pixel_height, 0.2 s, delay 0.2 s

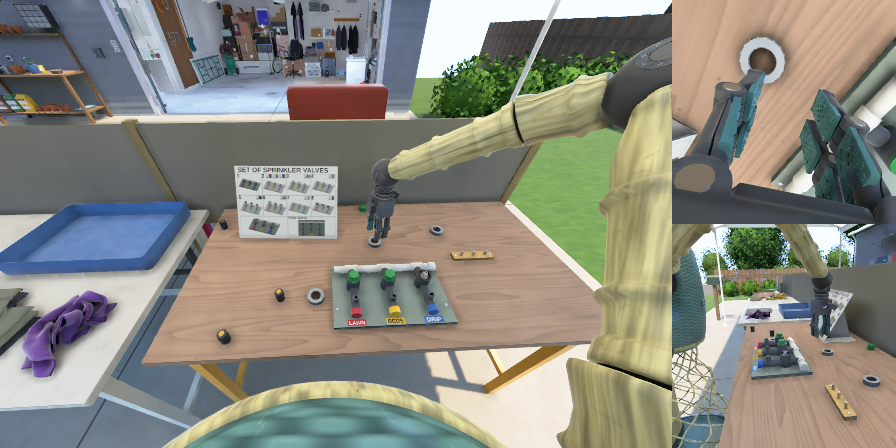R 153 560 614, 0 100 -1, 33 -1 -94, 45. Base. Head 0 41. Camera 667, 0 65 76, 100 0 0

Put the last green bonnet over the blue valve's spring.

R370215092501512500500 B500500500
